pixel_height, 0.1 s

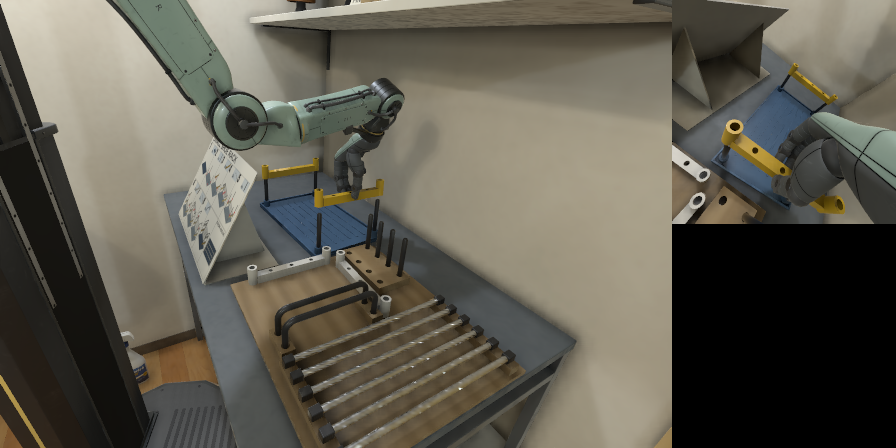R 58 348 855, 10 98 -18, -52 21 83, 15, tips 20 39 148, 31 74 150, 8 74 150, -13 51 68. Base. Camera 524, 2 46 89, 100 -5 0

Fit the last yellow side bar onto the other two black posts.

R350194166500498499485t502516495i499491497m500491497r500499500 B500500500
